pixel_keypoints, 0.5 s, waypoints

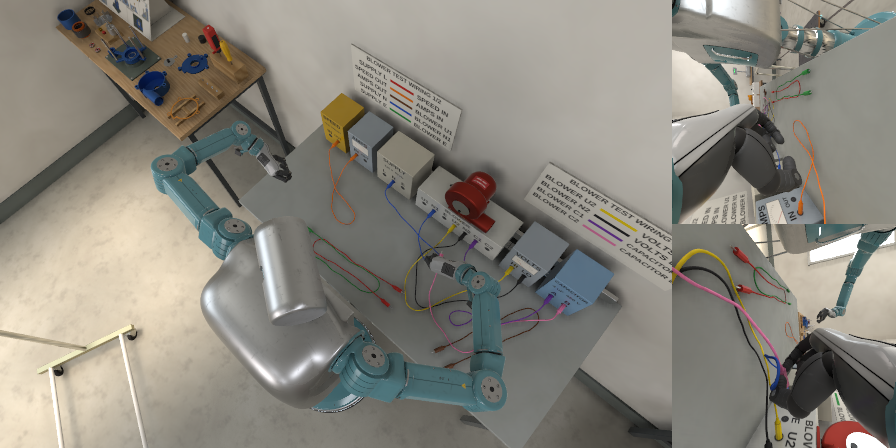R 341 114 1315, 16 -24 96, -96 -26 10, 2, tips 18 34 107, 18 58 109, 6 45 63. L -168 -195 1452, 68 8 73, -36 -83 42, 13, tips 17 -27 107, 17 -67 108, 7 -44 74. Base. Camera 1358, -11 -41 -91

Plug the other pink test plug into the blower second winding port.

R634573509637558504635556504t501509496i502490495m500500500 L427409500452415498455422502t500500500i500500500m500500500
